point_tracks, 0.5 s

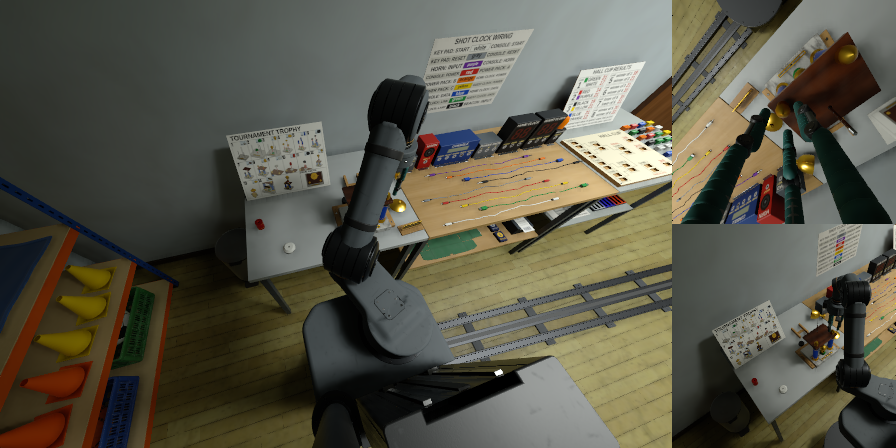R 198 -135 840, 0 55 84, -97 21 -13, 43. Base. Head -17 56. Camera 1613, 0 -56 -83
0: (394.7, 162.0, 0.739)
1: (395.5, 185.3, 0.844)
2: (379.8, 188.5, 0.835)
base: (0.000, 0.000, 0.000)
head: (-0.296, 0.981)

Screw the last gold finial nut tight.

0: (392.8, 170.3, 0.767)
1: (390.6, 192.5, 0.870)
2: (381.9, 194.3, 0.865)
